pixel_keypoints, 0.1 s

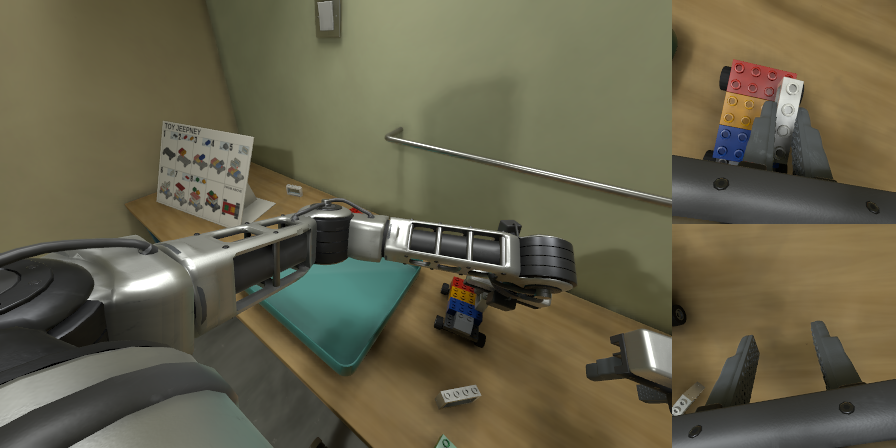R 403 224 330, 13 61 79, 89 29 -36, 46. L 308 138 481, 23 42 88, 89 28 -36, 14. Base. Head 35 38. Camera 1244, 0 -79 -62

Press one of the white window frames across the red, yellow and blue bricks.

R871722500 L674576490654598497644592487 B500500500
